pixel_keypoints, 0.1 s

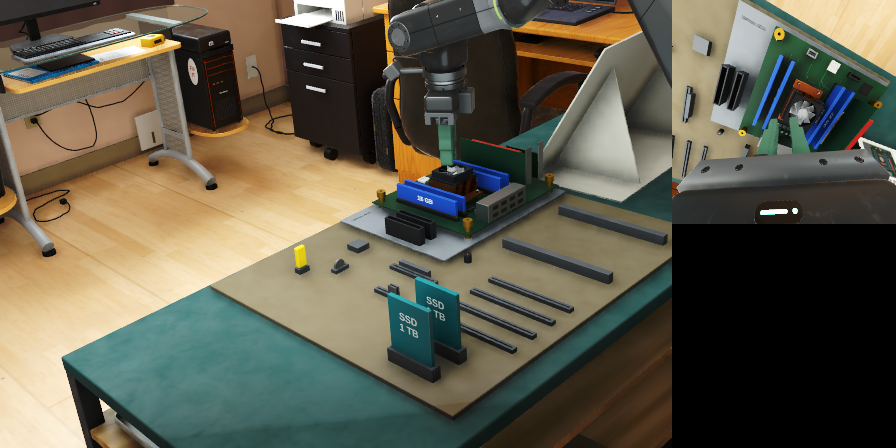R 188 -115 1479, 10 90 43, 30 -44 84, 16. Base. Camera 670, -10 -90 -43

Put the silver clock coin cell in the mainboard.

R590309487593419486595406488 B500500500
